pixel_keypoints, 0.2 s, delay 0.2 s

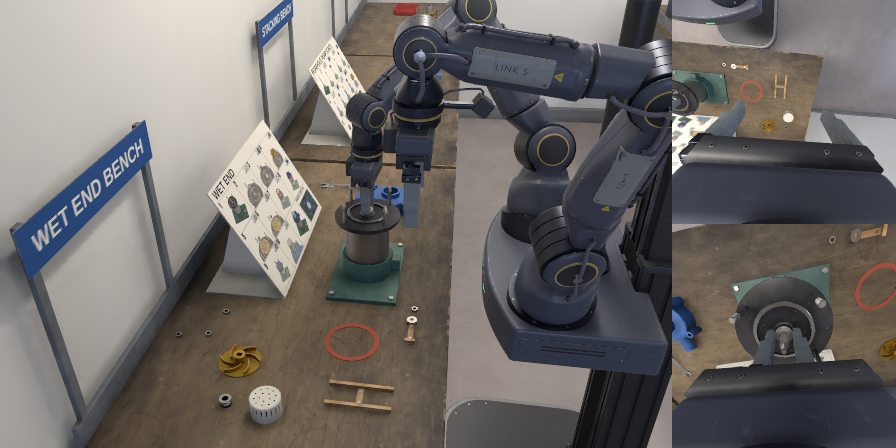R 71 -42 1413, 3 85 52, -27 51 -82, 25. L 115 -38 916, 3 85 52, -18 52 -84, 110. Base. Camera 888, -3 -85 -52

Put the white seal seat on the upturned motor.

R530403503533466506527484499 L580346500 B500500500
